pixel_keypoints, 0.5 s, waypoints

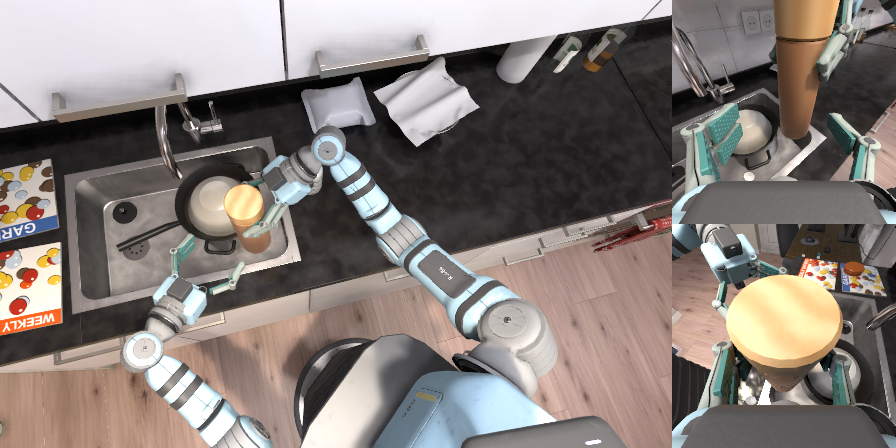R -187 -19 828, -75 55 35, -49 -83 25, 72. L -251 63 835, 37 -68 63, 90 42 -7, 106. Camera 1052, 7 -32 -94

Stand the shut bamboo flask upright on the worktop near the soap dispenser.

R501414574470486573453442569 L341620489403570489350530490
